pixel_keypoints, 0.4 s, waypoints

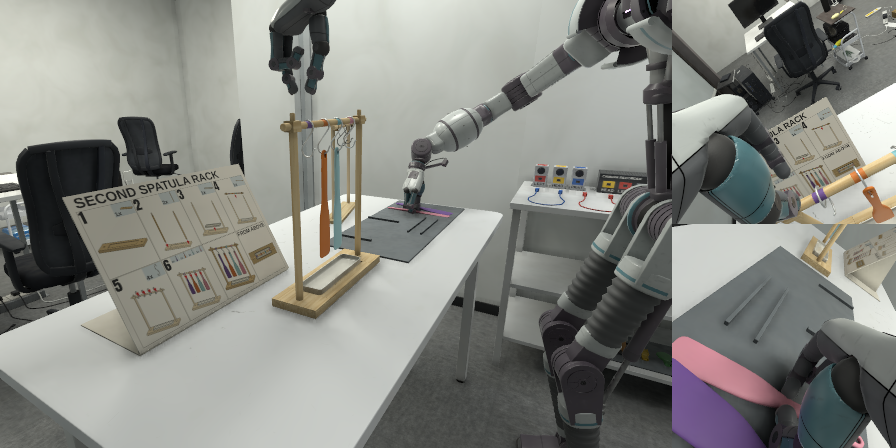R 298 -43 1497, 1 96 29, -52 25 -82, 1, tips 24 42 133, 27 71 135, 9 55 81. L -65 -260 717, 1 95 30, 89 13 -44, 7, tips 22 -38 153, 24 -77 155, 8 -54 93. Base. Camera 420, -1 -95 -30

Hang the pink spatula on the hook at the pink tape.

R577435499577480496576481502t501503499i501498499m500499503 L462181500469289502459290498t500500500i500500500m500499499 B500500500
